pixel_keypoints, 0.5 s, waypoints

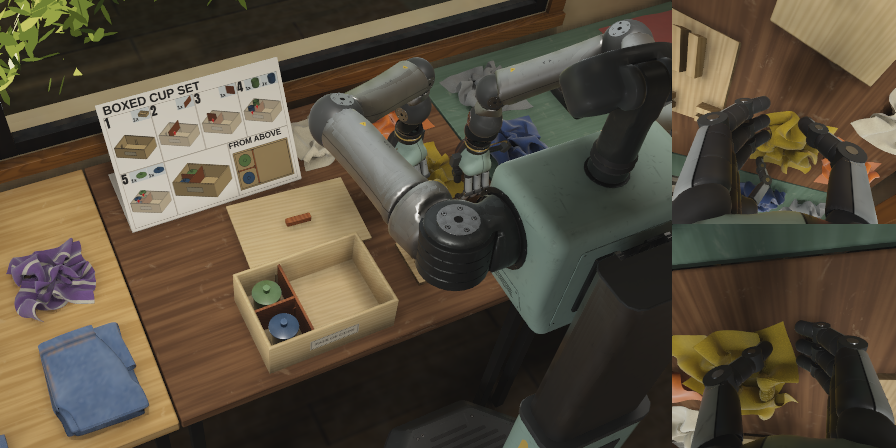R 305 -94 2056, -9 57 82, 42 76 -49, 26, tips 0 -23 144, 23 21 146, 0 21 146, -23 21 146. L 145 -100 1942, -6 61 79, -71 -58 40, 32, tips 0 26 145, 23 -24 147, 0 -24 147, -23 -24 147. Base. Camera 1554, 5 -62 -78

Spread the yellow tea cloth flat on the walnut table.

R632390504618430504628453501t500500500i500500500m500500500r500500500 L569379500555425499570442501t500500500i500499500m500501500r500500500 B500500500
